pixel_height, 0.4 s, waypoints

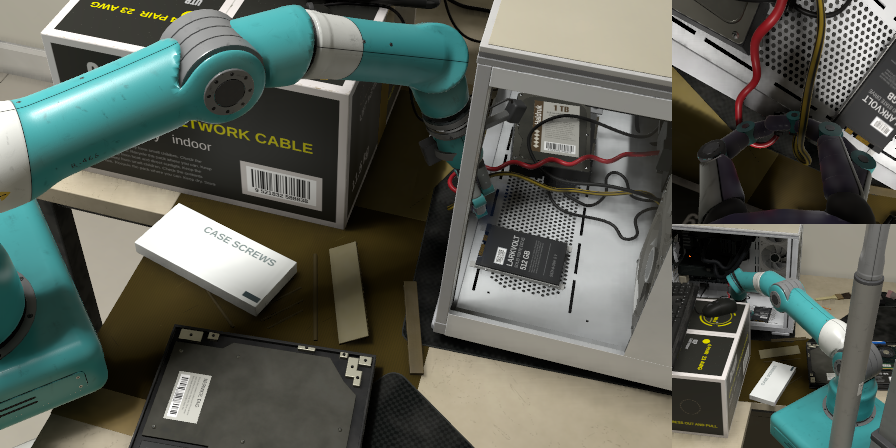R 194 806 828, 34 94 2, 31 -9 -95, 11, tips 0 -16 109, 10 -9 103, -10 29 112. Camera 846, 2 72 69, 100 -2 0

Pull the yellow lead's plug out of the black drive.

R473194037500501500541t500479503i500538511m500506501
